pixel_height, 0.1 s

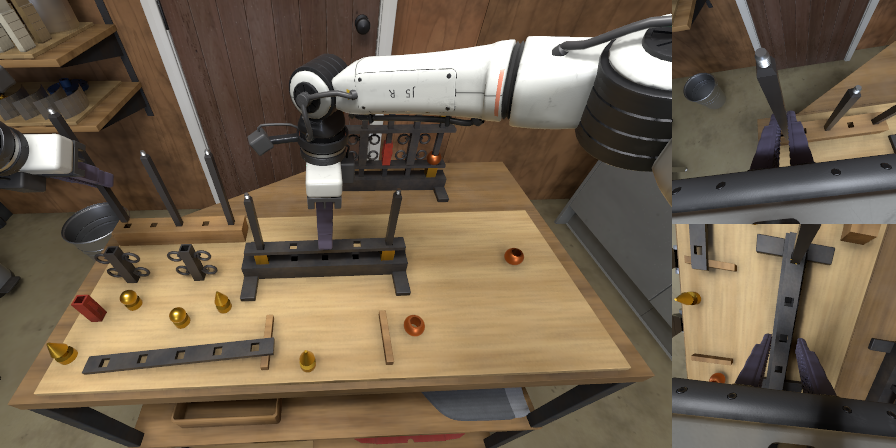R -19 412 377, -1 100 0, -5 0 100, 38. L -425 346 445, -3 77 64, 100 0 4, 11. Base. Head -3 46. Camera 532, 0 72 69, 100 0 0

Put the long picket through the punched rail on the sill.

R329215162501504501524 L102177213500500500489 B500500500 E501500
